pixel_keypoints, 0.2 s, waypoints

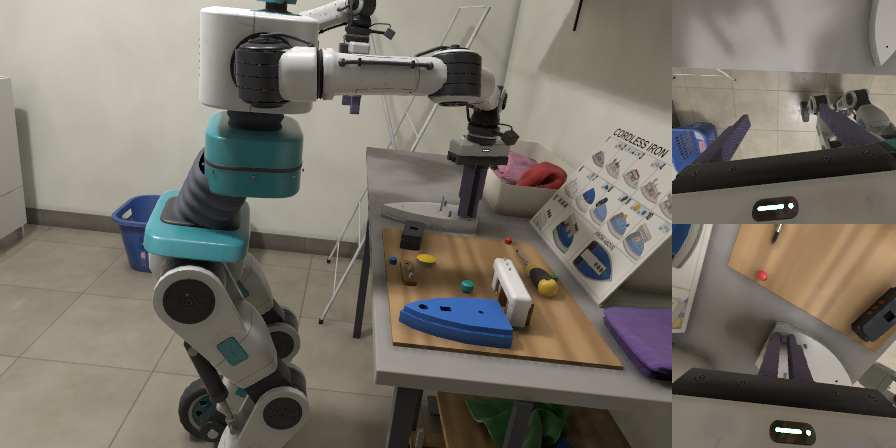R 304 -28 1280, -10 93 36, -94 3 -33, 13. L 39 -326 1515, -10 93 36, 14 37 -92, 128. Base. Camera 451, 10 -93 -36

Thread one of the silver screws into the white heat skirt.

R639406500633480498626481502 L518254500 B500500500
